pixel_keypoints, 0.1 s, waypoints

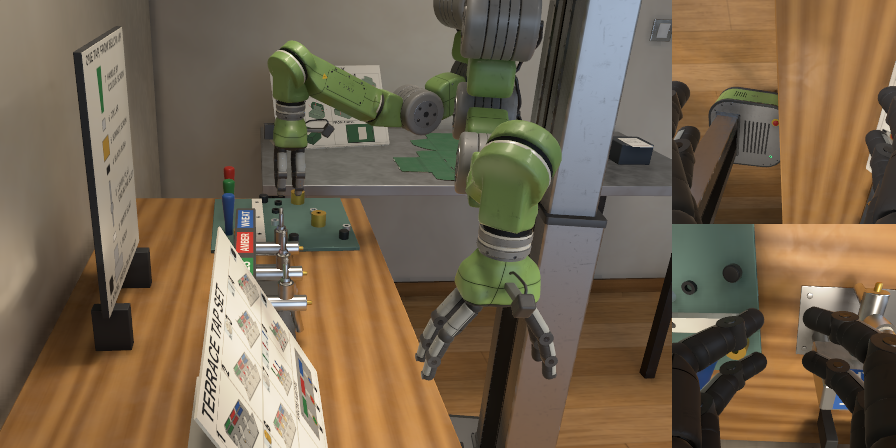R -101 -81 1385, -6 91 40, 18 41 -90, 27, tips 18 -21 147, 18 21 147, -18 22 147, -18 -22 147. L 183 167 803, -4 92 39, -100 -1 -8, 126, tips 18 74 147, 18 -74 147, -18 -74 147, -18 74 147. Base. Camera 648, 4 -92 -39

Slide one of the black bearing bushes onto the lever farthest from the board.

R451368545450441541451452547t500500500i500500500m500500500r500499500 L661571500589701500705701499 B500500500
